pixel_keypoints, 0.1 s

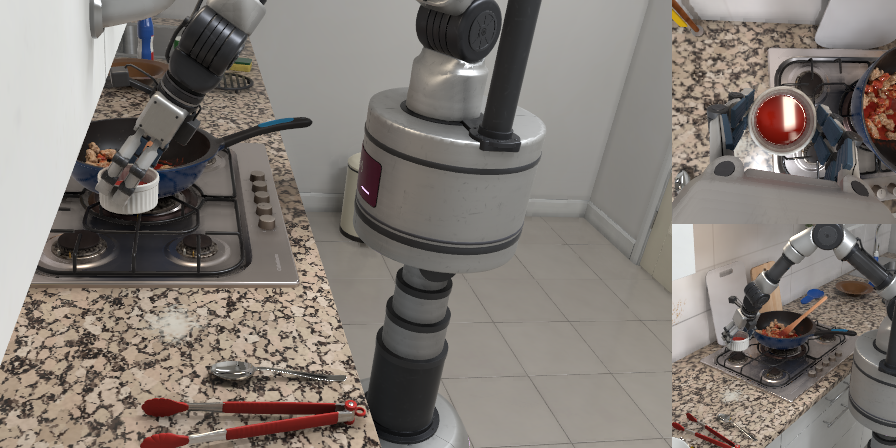R -321 -71 1077, -59 71 39, 7 -44 90, 88. Camera 633, 11 -89 -44

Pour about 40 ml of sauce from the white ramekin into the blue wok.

R328308533277408543303379531
